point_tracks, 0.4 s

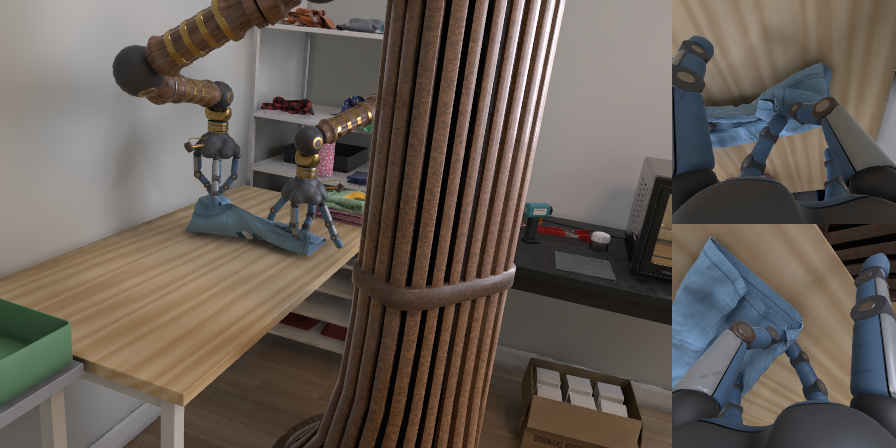R -102 33 1724, -9 95 31, -41 25 -88, 0, tips 0 -10 176, 123 0 175, -1 9 176, -116 0 177. L -362 -102 1766, -9 94 32, -98 -4 -18, 0, tips 0 11 177, 115 0 177, 0 -7 174, -116 0 177. Base. Camera 1427, 9 -94 -32
0: (303.4, 195.2, 1.686)
1: (301.9, 233.4, 1.733)
2: (298.8, 235.2, 1.715)
3: (0.000, -0.010, 0.176)
4: (0.123, 0.000, 0.175)
5: (-0.001, 0.009, 0.176)
6: (-0.116, 0.000, 0.177)
10: (216.3, 150.2, 1.728)
11: (211.8, 189.1, 1.764)
12: (218.6, 189.4, 1.768)
13: (0.000, 0.011, 0.177)
14: (0.115, 0.000, 0.177)
15: (0.000, -0.007, 0.174)
16: (-0.116, 0.000, 0.177)
base: (0.000, 0.000, 0.000)

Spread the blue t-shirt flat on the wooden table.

0: (304.5, 196.3, 1.691)
1: (303.3, 234.4, 1.737)
2: (299.4, 236.0, 1.721)
3: (0.000, 0.006, 0.165)
4: (0.129, 0.000, 0.170)
5: (0.000, -0.016, 0.157)
6: (-0.115, 0.000, 0.177)
10: (223.3, 152.4, 1.768)
11: (218.5, 190.3, 1.805)
12: (225.1, 190.7, 1.808)
13: (0.000, -0.006, 0.165)
14: (0.116, 0.000, 0.177)
15: (0.000, 0.016, 0.157)
